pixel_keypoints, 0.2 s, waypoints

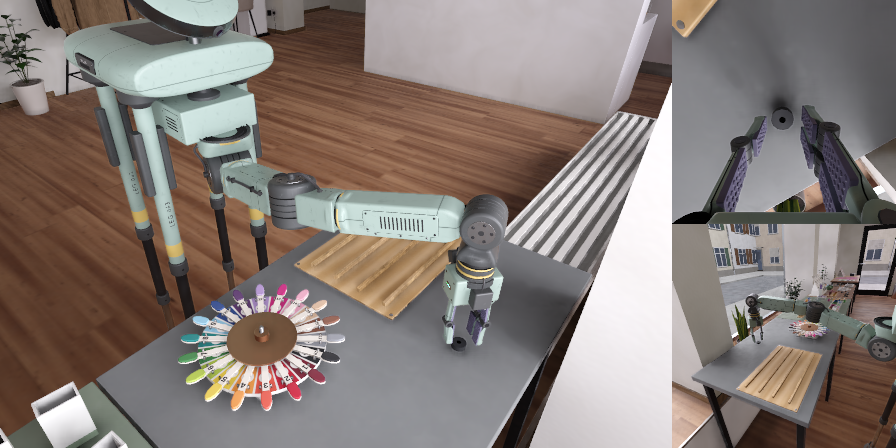R 235 201 876, 1 83 55, 98 -10 14, 39. Base. Camera 690, -1 -83 -55

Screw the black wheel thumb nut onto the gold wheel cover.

R633593505608668505638662505 B500500500
